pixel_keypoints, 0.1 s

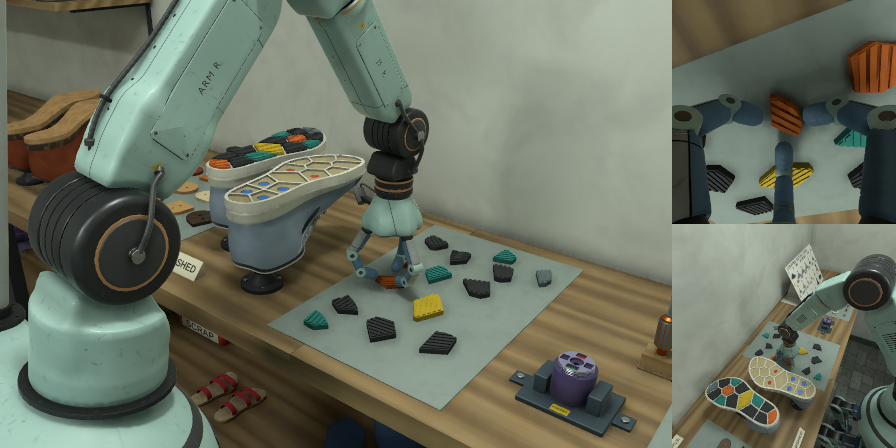R 88 88 1089, 0 91 41, 100 -1 4, 38, tips 0 -27 133, 23 13 133, -24 14 133. Base. Camera 542, 0 -91 -41

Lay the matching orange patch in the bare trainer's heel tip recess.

R554485504533584503571583504t500499500i501501500m499500500 B500500500
